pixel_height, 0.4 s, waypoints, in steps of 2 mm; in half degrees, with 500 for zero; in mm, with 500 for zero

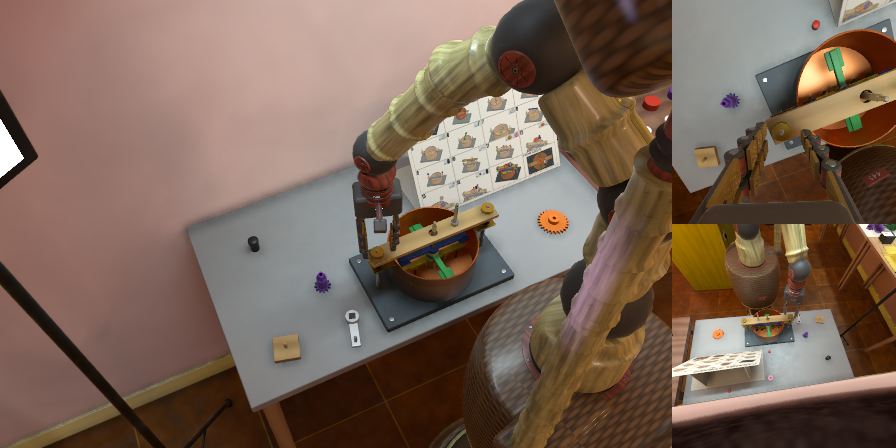R 17 1070 764, 0 100 0, 100 0 7, 46. Camera 2067, -5 79 61, 100 7 0

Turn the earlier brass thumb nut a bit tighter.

R376247489500500500494
